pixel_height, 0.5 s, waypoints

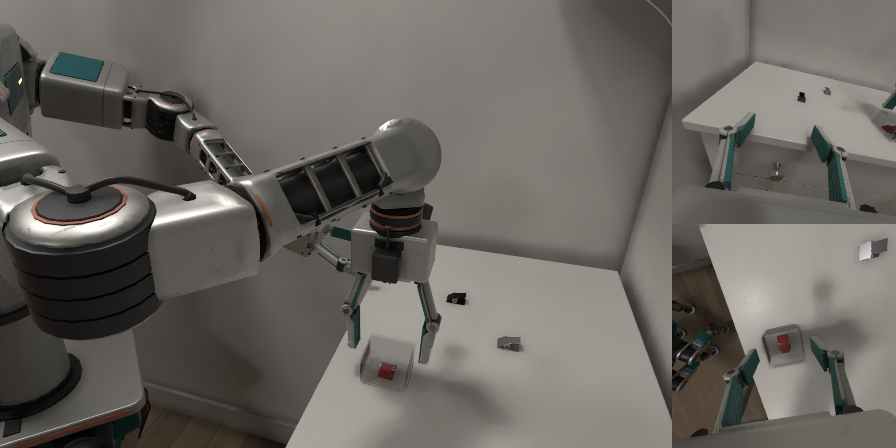R 73 430 539, 0 100 0, 94 0 -33, 88. L 73 458 818, 90 31 -31, -32 0 -95, 95. Camera 485, 0 42 91, 100 0 0

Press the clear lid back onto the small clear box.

R366274155500500500499 L373260028
